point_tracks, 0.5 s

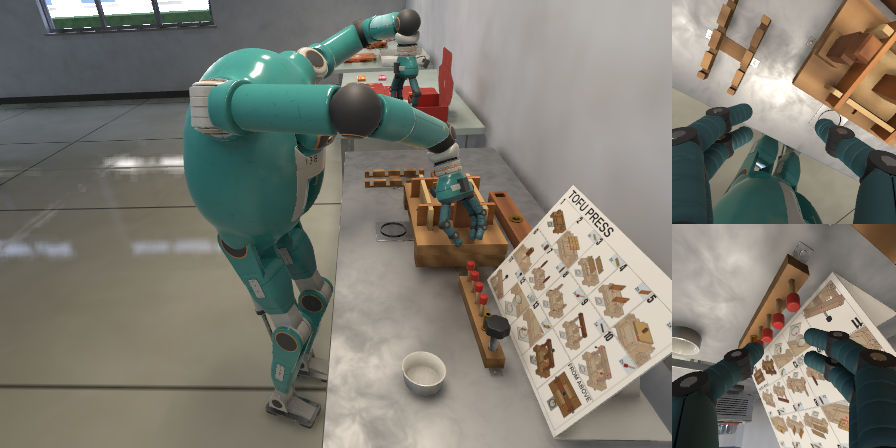R 300 28 957, 28 96 4, 87 -27 41, 36, tips 0 -27 145, 12 26 147, -12 26 147. L 218 -371 1304, 6 87 49, 44 42 -79, 56, tips 0 37 146, 12 -36 147, -12 -36 146. Base. Camera 1418, -5 -86 -51
0: (451.6, 185.1, 0.952)
1: (456.4, 238.8, 0.945)
2: (474.5, 232.0, 0.968)
3: (0.000, -0.027, 0.145)
4: (0.012, 0.026, 0.147)
5: (-0.012, 0.026, 0.147)
10: (405.6, 64.1, 1.245)
11: (411.7, 107.0, 1.273)
12: (397.9, 102.3, 1.334)
13: (0.000, 0.037, 0.146)
14: (0.012, -0.036, 0.147)
15: (-0.012, -0.036, 0.146)
base: (0.000, 0.000, 0.000)

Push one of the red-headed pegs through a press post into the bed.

0: (454.5, 194.6, 0.970)
1: (459.8, 247.4, 0.962)
2: (478.1, 240.4, 0.983)
3: (0.000, -0.027, 0.146)
10: (404.9, 63.6, 1.242)
11: (410.7, 106.7, 1.272)
12: (397.1, 101.5, 1.333)
13: (0.000, 0.038, 0.146)
